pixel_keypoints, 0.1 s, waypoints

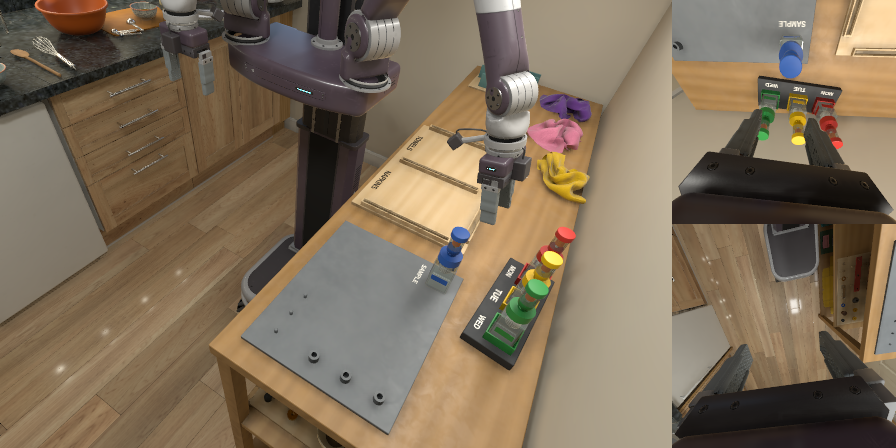R -336 -331 931, -10 71 70, 85 43 -31, 94. L 314 -30 786, 11 83 55, 65 -48 59, 60. Base. Camera 1641, 10 -71 -69

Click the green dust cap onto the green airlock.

done
